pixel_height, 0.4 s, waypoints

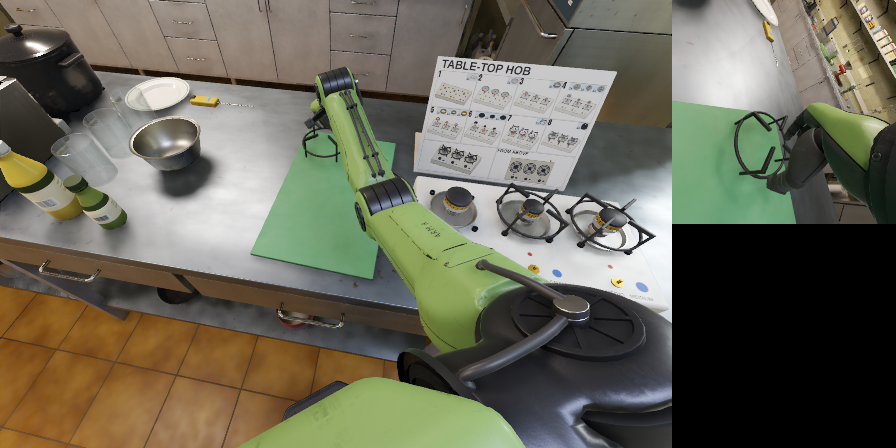R -13 504 683, 29 94 18, -53 0 85, 42, tips 15 8 124, 15 86 126, 6 44 74, -10 40 66. Base. Head -26 54. Camera 612, 0 81 58, 100 0 0

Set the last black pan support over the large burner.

R330138080499500500499t501501500i500500500m500499499r500500500 B500500500 E504500
